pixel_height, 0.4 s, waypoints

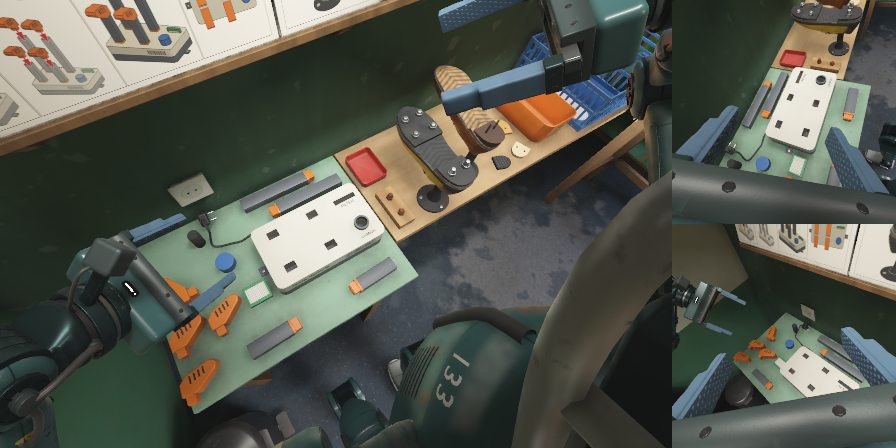R 115 203 272, -85 51 9, 13 4 99, 110. L -169 391 143, 37 62 69, 65 36 -67, 88. Base. Camera 797, 1 90 43, 100 -2 0

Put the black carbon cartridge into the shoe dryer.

R454054594 L189243292492446485456 B500500500
